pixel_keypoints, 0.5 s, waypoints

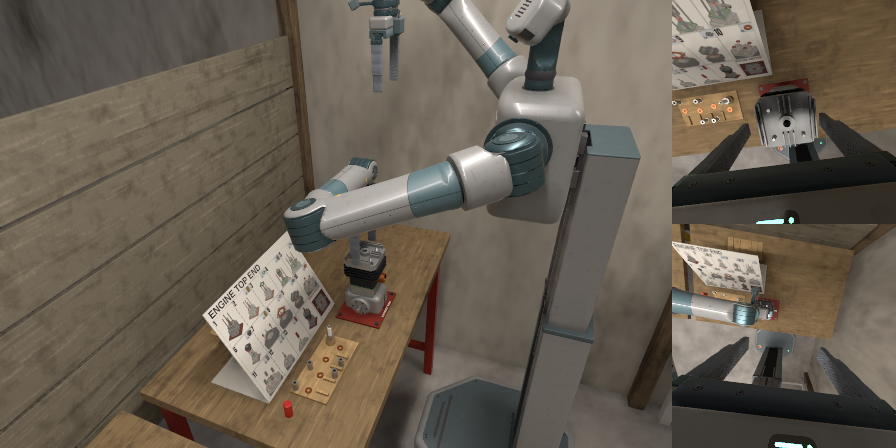R 139 -394 1197, 6 86 50, 41 -48 78, 128. L 87 75 1334, 5 86 50, 41 -48 78, 128. Base. Camera 977, -6 -86 -50

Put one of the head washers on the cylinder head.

R549216499 L503514391519557378490581415 B500500500
